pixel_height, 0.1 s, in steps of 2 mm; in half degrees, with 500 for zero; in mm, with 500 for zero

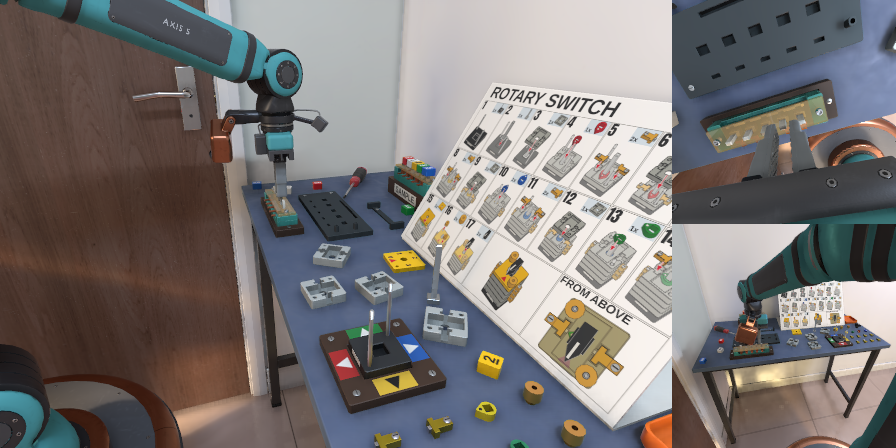R -114 266 781, 0 100 0, 23 0 -97, 15. Camera 1119, 0 40 91, 100 0 0

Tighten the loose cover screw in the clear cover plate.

R275180426500475500500
